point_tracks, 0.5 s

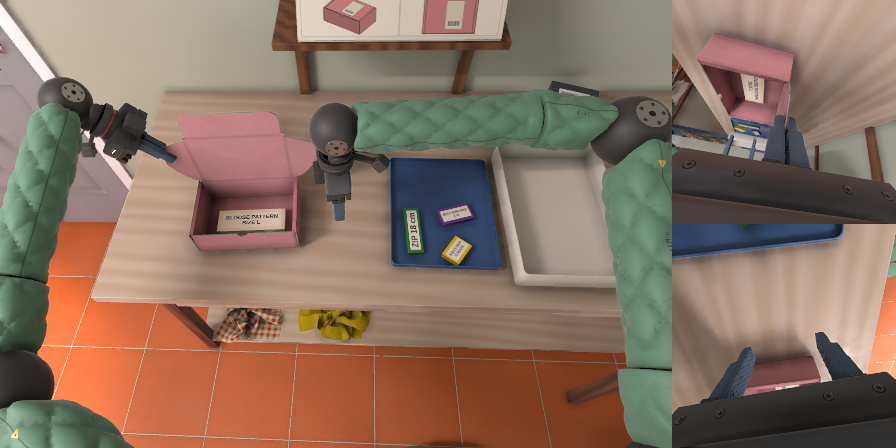R 4 -53 889, 3 51 86, 8 86 -51, 76. L -360 -149 909, 67 37 64, -3 -85 52, 2. Base. Camera 856, -3 -52 -86
0: (335.3, 161.8, 0.786)
1: (335.1, 179.7, 0.914)
2: (338.8, 216.9, 0.864)
10: (113.1, 125.8, 0.832)
11: (169.9, 150.7, 0.915)
12: (168.1, 158.4, 0.904)
base: (0.000, 0.000, 0.000)

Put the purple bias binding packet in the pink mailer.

0: (396.7, 156.3, 0.790)
1: (386.8, 175.2, 0.918)
2: (396.8, 211.5, 0.869)
10: (113.4, 126.1, 0.833)
11: (170.0, 151.3, 0.915)
12: (168.4, 158.3, 0.905)
